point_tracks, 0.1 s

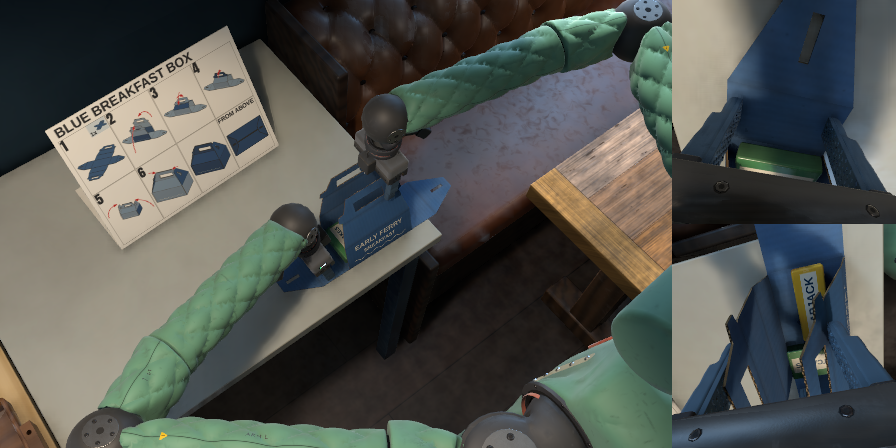R 84 -90 1493, -3 47 88, 58 72 -36, 73. L -37 76 1528, 20 34 92, -59 -71 39, 70. Camera 1387, 1 -49 -87
0: (381.1, 145.6, 1.387)
1: (362.5, 162.7, 1.510)
2: (390.2, 194.9, 1.476)
10: (303.6, 241.4, 1.418)
11: (304.8, 244.1, 1.546)
12: (329.8, 275.8, 1.511)

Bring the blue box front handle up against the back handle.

0: (388.9, 153.9, 1.376)
1: (371.0, 172.3, 1.498)
2: (397.7, 202.8, 1.464)
10: (304.0, 242.9, 1.423)
11: (305.3, 245.5, 1.550)
12: (330.2, 277.2, 1.515)
